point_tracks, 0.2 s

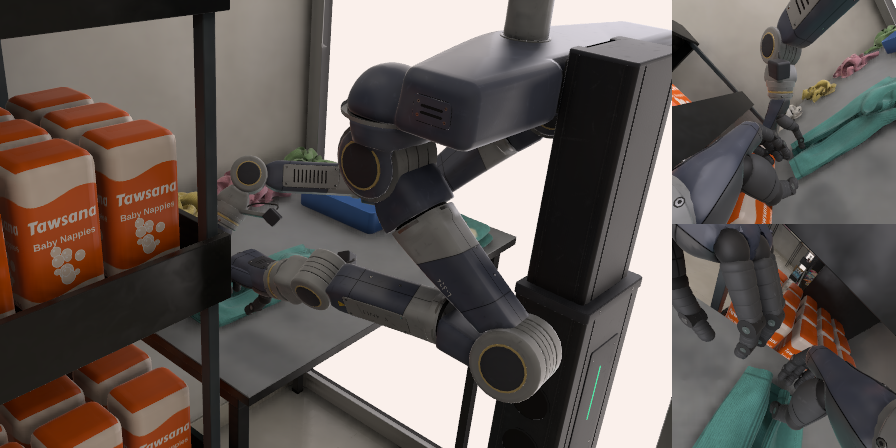R -244 132 1359, -9 91 40, -70 23 -68, 31, tips 15 23 124, 21 70 125, 4 70 125, -12 71 122, -28 73 110. L -158 123 1281, -38 63 68, 60 73 -34, 31, tips 15 -24 125, 21 -70 125, 4 -70 125, -12 -70 122, -27 -73 109. Base. Camera 1560, 6 -90 -44
0: (200.0, 236.0, 1.311)
1: (210.2, 292.5, 1.377)
2: (186.6, 300.8, 1.342)
3: (0.015, 0.023, 0.124)
4: (0.021, 0.070, 0.125)
5: (0.004, 0.070, 0.125)
6: (-0.012, 0.071, 0.122)
7: (-0.028, 0.073, 0.110)
10: (264.0, 253.1, 1.200)
11: (249.8, 307.5, 1.272)
12: (233.0, 284.4, 1.290)
13: (0.015, -0.024, 0.125)
14: (0.021, -0.070, 0.125)
15: (0.004, -0.070, 0.125)
16: (-0.012, -0.070, 0.122)
17: (-0.027, -0.073, 0.109)
base: (0.000, 0.000, 0.000)

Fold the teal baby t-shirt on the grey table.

0: (200.1, 240.1, 1.315)
1: (210.2, 296.4, 1.380)
2: (186.7, 304.7, 1.345)
5: (0.004, 0.069, 0.125)
10: (264.0, 253.0, 1.200)
11: (249.9, 307.4, 1.272)
12: (233.2, 284.4, 1.290)
13: (0.015, -0.023, 0.125)
14: (0.021, -0.069, 0.125)
17: (-0.028, -0.073, 0.109)
